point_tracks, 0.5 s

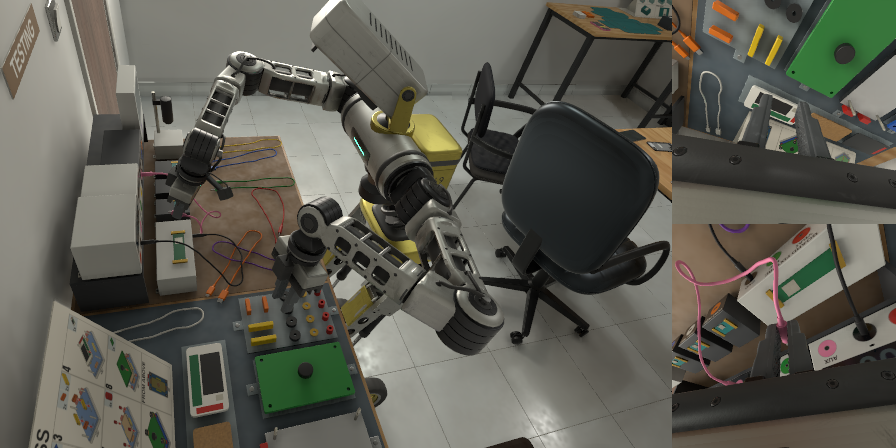R -367 -31 1050, -45 62 65, -13 67 -73, 10. L -103 147 871, -37 76 54, 53 65 -55, 26. Base. Camera 902, 15 -71 -69
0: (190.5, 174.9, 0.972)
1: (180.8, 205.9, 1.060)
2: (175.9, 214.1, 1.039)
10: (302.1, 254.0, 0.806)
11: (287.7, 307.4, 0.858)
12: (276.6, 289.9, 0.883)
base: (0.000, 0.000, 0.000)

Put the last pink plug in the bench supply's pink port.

0: (172.0, 179.2, 0.966)
1: (159.8, 215.7, 1.040)
2: (160.0, 221.7, 1.027)
10: (302.2, 254.0, 0.806)
11: (287.7, 307.4, 0.858)
12: (276.6, 289.9, 0.883)
